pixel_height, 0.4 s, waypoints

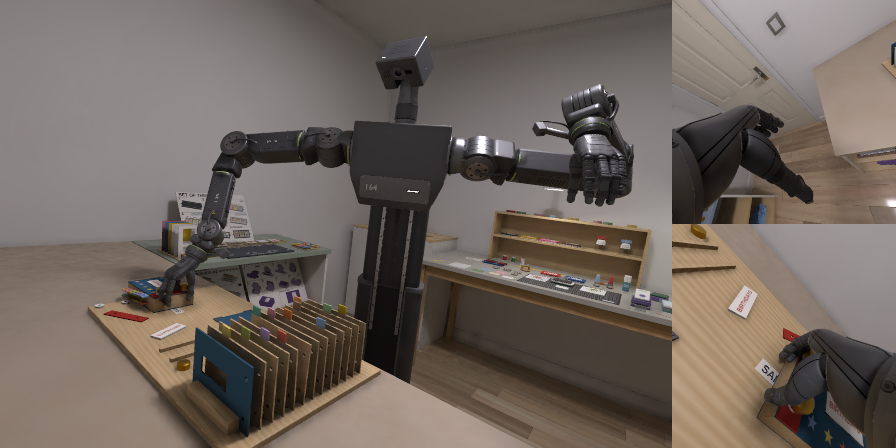R -394 359 927, 1 100 0, -58 1 -81, 47, tips 13 14 105, 19 73 107, 6 74 105, -8 34 54, -18 33 48. L 428 -19 609, 0 100 0, 29 0 96, 81, tips 13 10 103, 18 -89 104, 3 -90 105, -11 -90 102, -24 -88 86. Base. Camera 400, 1 12 99, 99 -10 0

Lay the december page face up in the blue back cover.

R182287076500500500512t500488499i500504499m499503500r500500501l501500500 L580197419500500500500 B500500500
